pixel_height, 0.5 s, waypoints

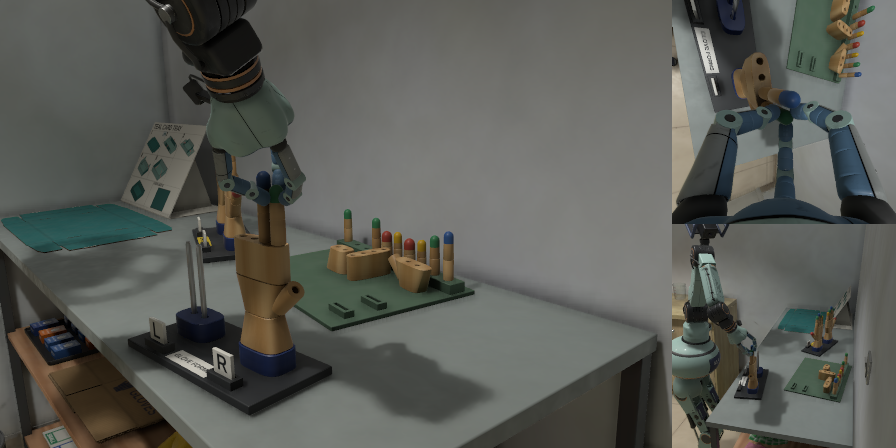R -77 121 712, 15 83 54, 94 -29 18, 14, tips 0 -14 145, 14 9 145, -12 9 146. Base. Camera 372, -1 22 97, 100 3 0

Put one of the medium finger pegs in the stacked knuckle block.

R273188255500500501506t500498499i502501500m497502500 B500500500
